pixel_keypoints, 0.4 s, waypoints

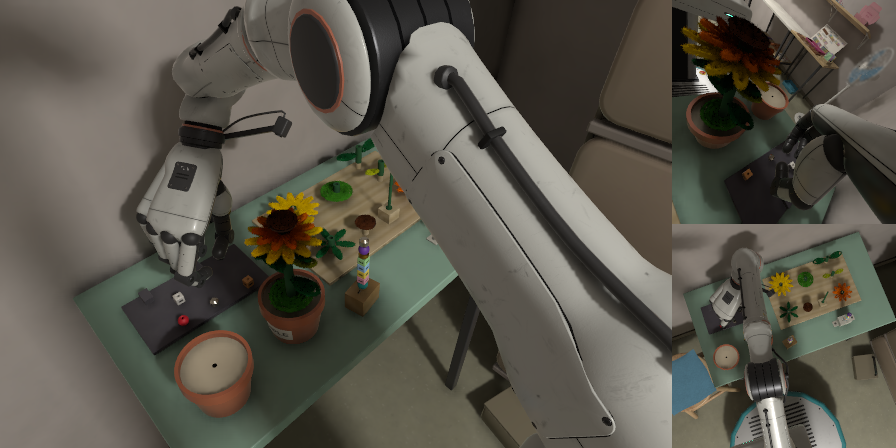R -197 69 728, 2 74 68, -32 64 -70, 8, tips 24 46 154, 25 88 157, 9 62 105, -14 57 93, -30 56 84. Base. Camera 1368, -2 -74 -67

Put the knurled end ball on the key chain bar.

R359537531379602530370624526t500499500i500500500m500500500r500500500l500500500 B500500500
